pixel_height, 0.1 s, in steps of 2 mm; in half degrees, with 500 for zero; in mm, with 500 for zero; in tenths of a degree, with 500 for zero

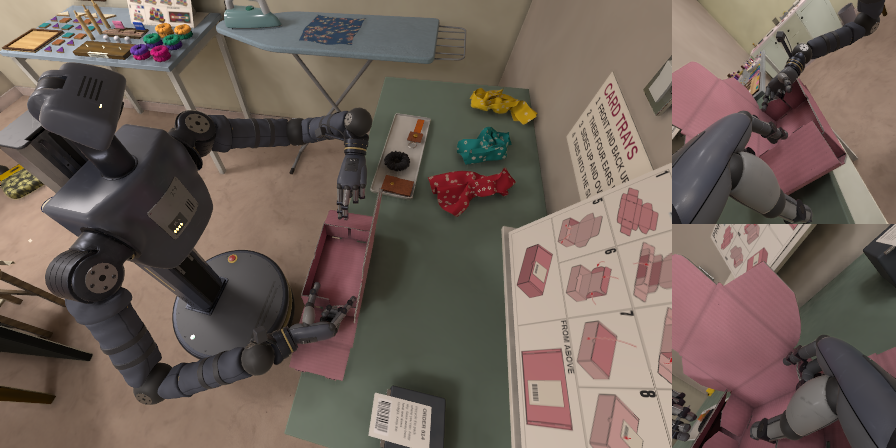R -47 735 284, 38 7 92, 92 -3 -38, 54, tips 23 0 126, 18 96 127, 6 44 69, -9 41 61, -21 40 56. L -10 697 538, -2 96 -26, 20 26 94, 85, tips 15 4 125, 23 -96 127, 6 -98 125, -10 -40 66, -21 -39 60. Base. Camera 1605, -5 83 56, 100 6 0

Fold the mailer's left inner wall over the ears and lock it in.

R333296430500500501501t492499500i497500500m500500501r500500500l500500500 L346207447489500503495t500497500i500502498m500505500r500500500l500500500 B500500500
